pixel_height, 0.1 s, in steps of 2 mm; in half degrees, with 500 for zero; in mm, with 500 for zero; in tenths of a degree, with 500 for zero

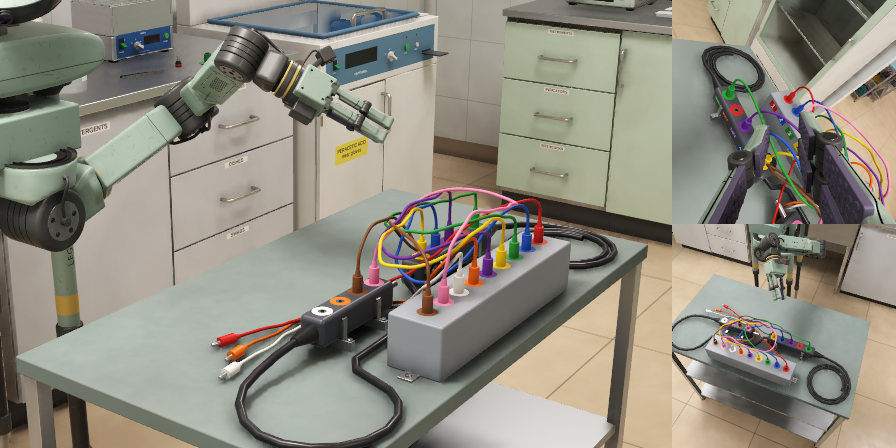R 67 462 1759, 87 49 -1, 28 -51 -81, 26. Base. Camera 1576, 0 33 94, 100 -1 0

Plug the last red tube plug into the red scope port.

R358133559490508515500 B500500500
